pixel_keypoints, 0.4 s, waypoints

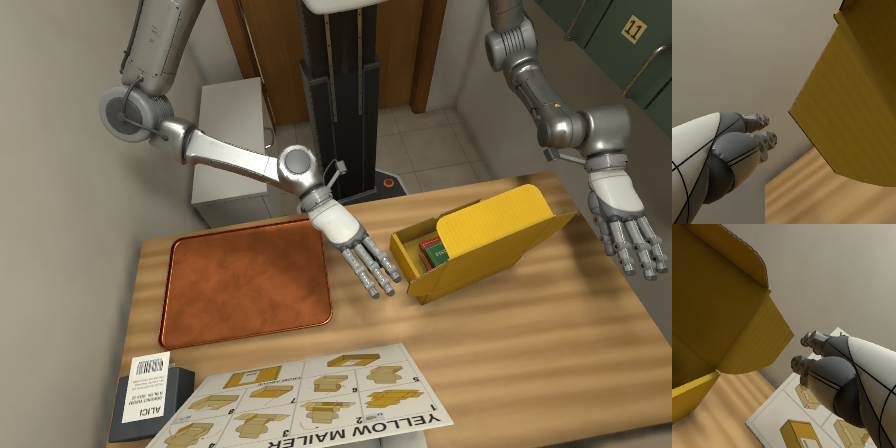R 54 82 667, 32 77 55, 47 37 -80, 39, tips 30 105 101, 29 155 105, 5 166 110, -19 156 105. L 520 42 665, 9 83 55, -3 -55 83, 38, tips 30 -105 101, 28 -152 109, 5 -166 110, -19 -156 105. Base. Camera 751, -7 -52 -85

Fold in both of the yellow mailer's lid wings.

R525564423535618430551642433t500499500i500499501r500500501 L777452501746518497764542504t500500500i500497496m500500500r500500500 B500500500
